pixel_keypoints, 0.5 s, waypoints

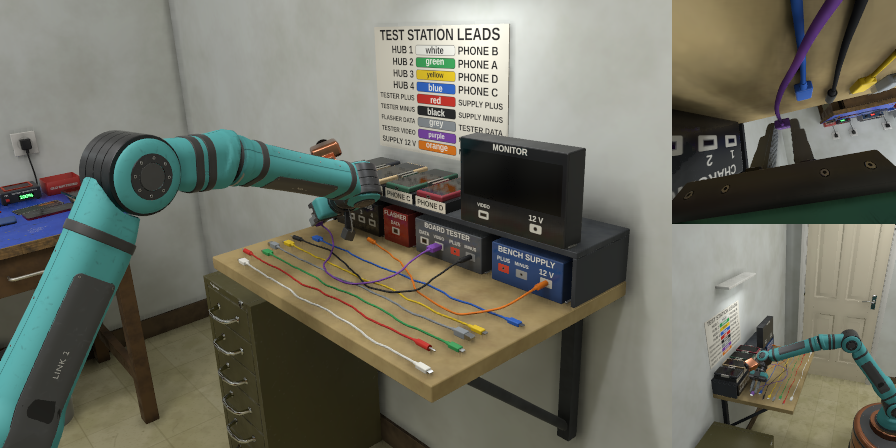R -42 -11 1566, -42 33 84, -83 23 -51, 19. Camera 535, -7 -94 -33

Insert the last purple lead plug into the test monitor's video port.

R484448468478471473470473482
